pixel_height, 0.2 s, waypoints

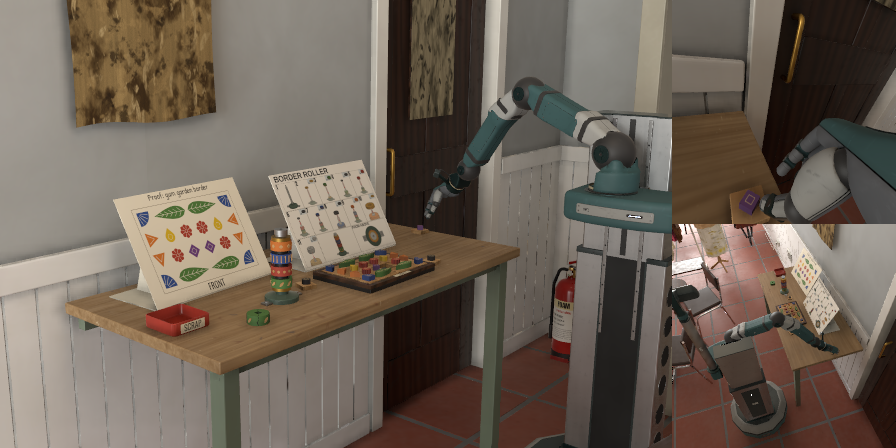R 318 609 2792, -48 88 -1, -3 0 100, 15, tips 15 26 125, 15 68 126, 7 43 74. Base. Camera 674, 0 23 97, 100 0 0

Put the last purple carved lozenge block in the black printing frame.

R427213064500500500501t500500500i500500500m500500500 B520500500
